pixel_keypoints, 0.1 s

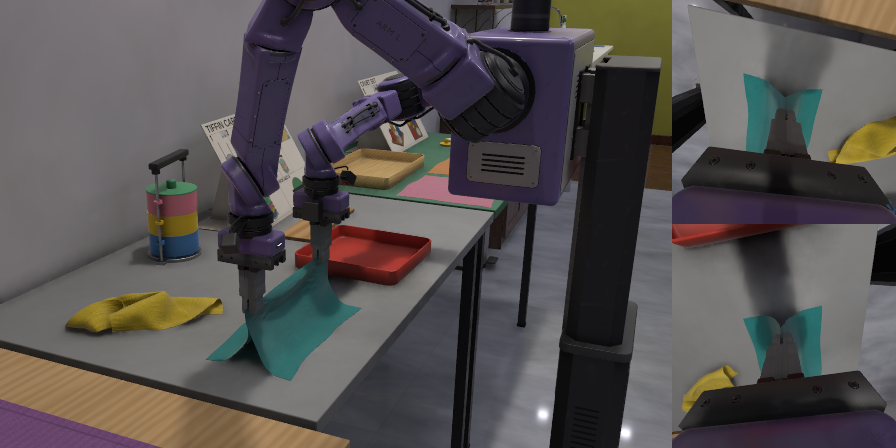R -28 58 1394, -1 95 30, 91 13 -39, 2. L -132 127 1172, -1 95 30, -91 -14 39, 2. Base. Camera 577, 1 -95 -30

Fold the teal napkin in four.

R486430492482522491489523492 L412483493409590493418593494 B500500500
